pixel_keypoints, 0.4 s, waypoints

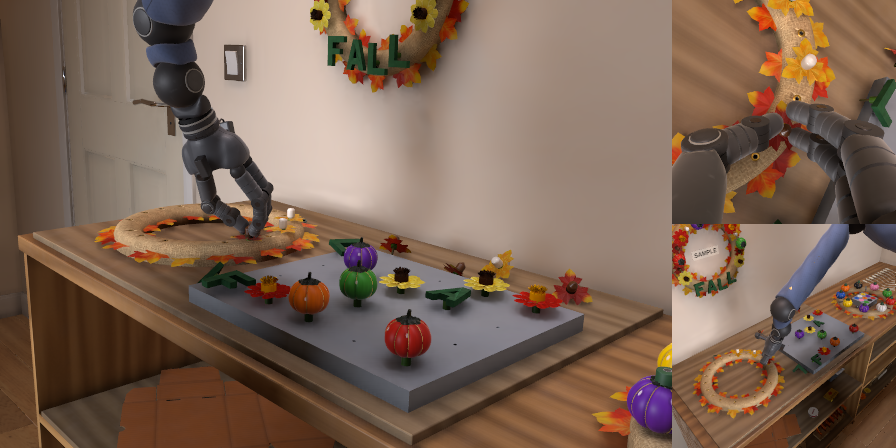R -150 -4 1229, 33 80 50, 91 -12 -40, 3, tips 0 -12 176, 15 11 178, -15 16 178. Camera 372, 3 -97 -24

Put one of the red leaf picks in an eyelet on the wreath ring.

R383412501407502499416499501t500501500i500498499m500497499
